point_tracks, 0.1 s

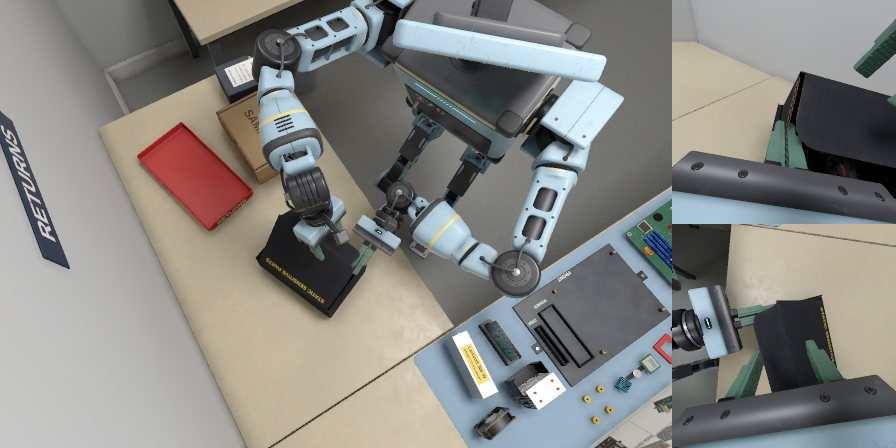R -16 44 977, 17 53 83, -62 72 -32, 60. L 46 109 1049, -56 83 0, -81 -55 19, 2. Base. Camera 1958, 0 -35 -94
0: (316.9, 213.7, 0.877)
1: (338.7, 229.8, 0.990)
2: (316.9, 255.4, 0.964)
10: (381.3, 226.9, 1.049)
11: (350.1, 265.1, 1.051)
12: (357.4, 270.1, 1.047)
base: (0.000, 0.000, 0.000)

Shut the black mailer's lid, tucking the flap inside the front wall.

0: (322.2, 223.7, 0.906)
1: (342.4, 238.4, 1.019)
2: (321.2, 263.3, 0.993)
10: (381.1, 226.9, 1.050)
11: (350.1, 265.2, 1.051)
12: (356.9, 269.9, 1.047)
